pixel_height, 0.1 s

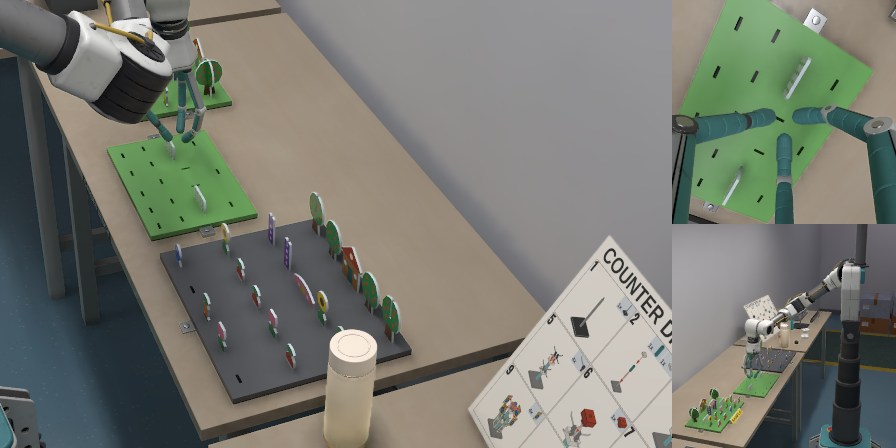R -217 1058 1641, 3 100 6, 91 -5 40, 19, tips 0 -16 199, 14 8 200, -14 8 199. Base. Camera 1124, 3 60 80, 100 -5 0

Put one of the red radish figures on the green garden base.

R189147078498500501501t500499500i500500500m500500500 B500500500
